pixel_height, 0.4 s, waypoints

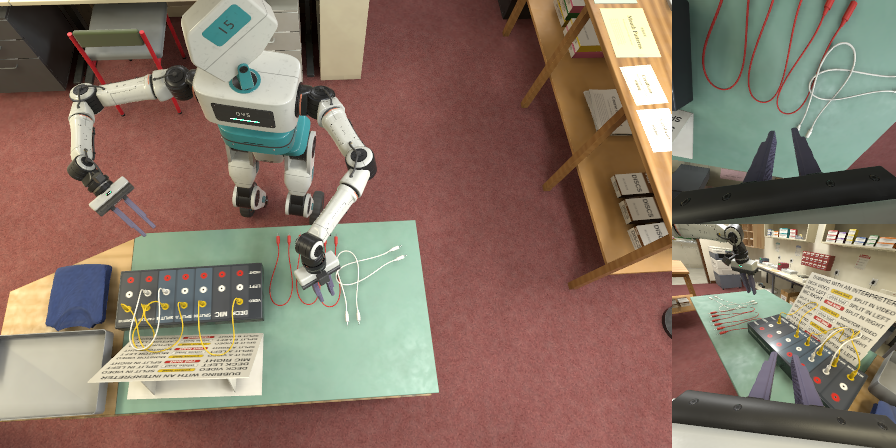R -562 1308 499, 67 48 -57, -65 0 -76, 26. L 0 1386 313, 18 94 -30, 85 0 53, 29. Base. Camera 1507, 2 93 37, 100 -2 0

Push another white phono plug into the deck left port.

R146228198500500500500 L347309093482550493500 B500500500
